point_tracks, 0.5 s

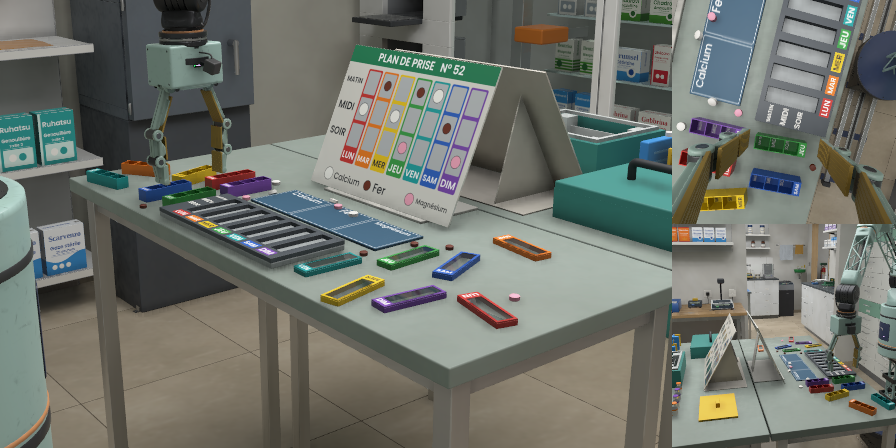R -279 -106 1912, 2 96 28, -72 21 -66, 120. Base. Camera 546, -1 -95 -30
0: (186.5, 106.0, 1.878)
1: (219.4, 161.8, 1.958)
2: (159.8, 174.1, 1.866)
base: (0.000, 0.000, 0.000)

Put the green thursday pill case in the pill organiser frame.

0: (182.0, 108.6, 1.893)
1: (215.4, 163.5, 1.973)
2: (154.4, 175.9, 1.886)
